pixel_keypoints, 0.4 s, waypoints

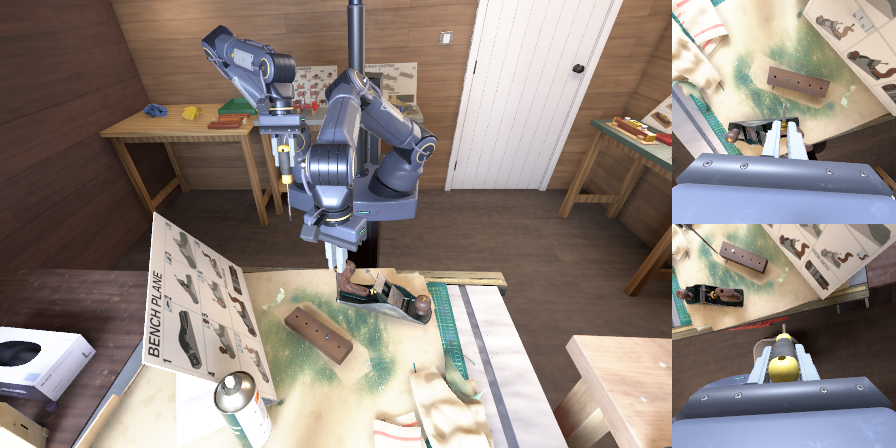R -135 -168 832, 2 93 37, -98 -6 21, 32. L 3 83 638, 4 80 59, -86 -27 43, 9. Base. Camera 670, -5 -80 -59

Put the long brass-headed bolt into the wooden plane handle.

R445335500452406504445405496 L499430580498501567506504578 B500500500
